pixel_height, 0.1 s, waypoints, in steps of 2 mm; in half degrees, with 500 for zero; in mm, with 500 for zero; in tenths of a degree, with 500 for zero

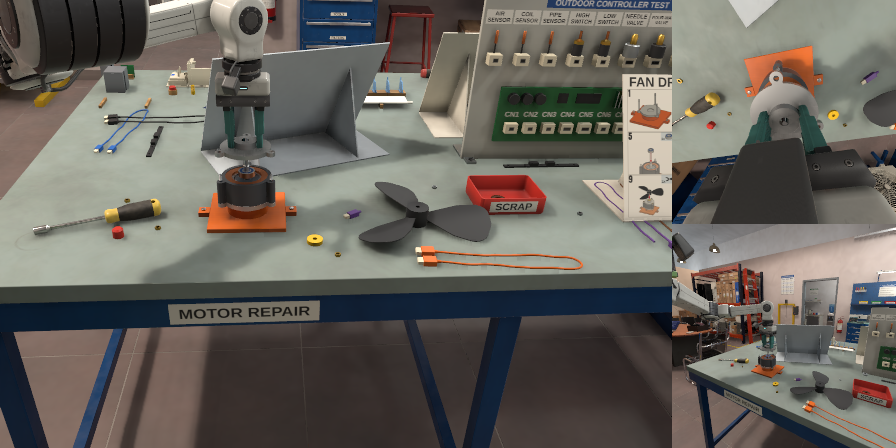R -153 439 1046, 0 100 0, 99 0 10, 42. Base. Camera 1479, 2 51 86, 100 -4 0

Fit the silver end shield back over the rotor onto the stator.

R244141517500501500490 B500500500
